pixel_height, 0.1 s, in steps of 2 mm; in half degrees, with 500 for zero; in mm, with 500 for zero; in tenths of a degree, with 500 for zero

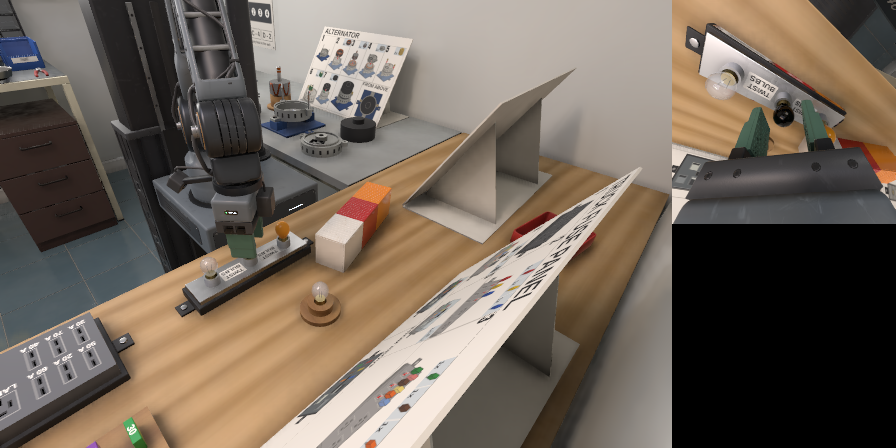R -137 351 449, 0 100 2, 3 -2 100, 42. Base. Camera 1283, 1 58 82, 100 -2 0

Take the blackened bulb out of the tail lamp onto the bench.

R248245459500500500477 B500500500
